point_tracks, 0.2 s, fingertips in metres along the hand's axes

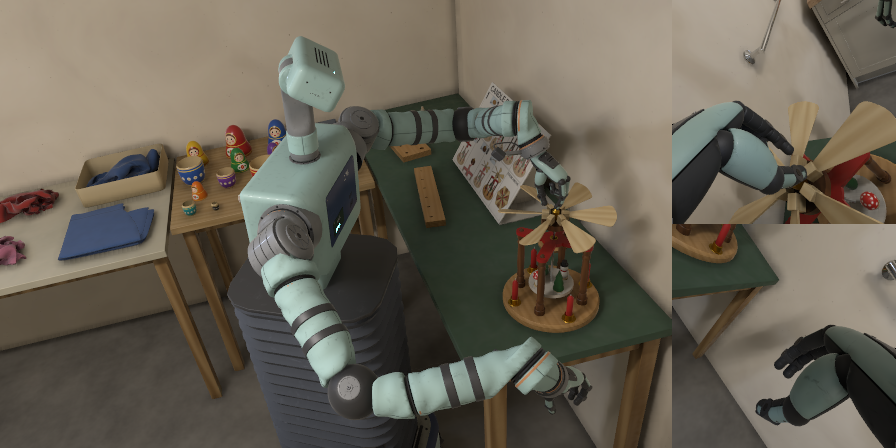R 417 328 1096, 15 81 57, 89 -36 27, 35, tips 12 15 104, 18 63 106, 4 63 105. L 474 -46 1319, 12 83 54, -72 -30 63, 7, tips 13 -25 104, 13 -54 105, 6 -36 58. Base. Camera 1897, -16 -81 -57
0: (566.9, 357.5, 1.028)
1: (550.4, 408.5, 1.089)
2: (574.4, 395.2, 1.104)
3 thumb: (0.012, 0.015, 0.104)
4 index: (0.018, 0.063, 0.106)
5 middle: (0.004, 0.063, 0.105)
10: (553.9, 153.3, 1.254)
11: (544.1, 200.4, 1.327)
12: (555.8, 203.8, 1.310)
13 thumb: (0.013, -0.025, 0.104)
14 index: (0.013, -0.054, 0.105)
15 middle: (0.006, -0.036, 0.058)
base: (0.000, 0.000, 0.000)

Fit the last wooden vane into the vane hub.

0: (567.0, 357.7, 1.028)
1: (550.7, 408.6, 1.089)
2: (574.5, 395.4, 1.104)
3 thumb: (0.013, 0.015, 0.104)
10: (553.8, 151.8, 1.253)
11: (543.6, 199.0, 1.326)
12: (555.9, 202.6, 1.308)
15 middle: (0.005, -0.036, 0.060)
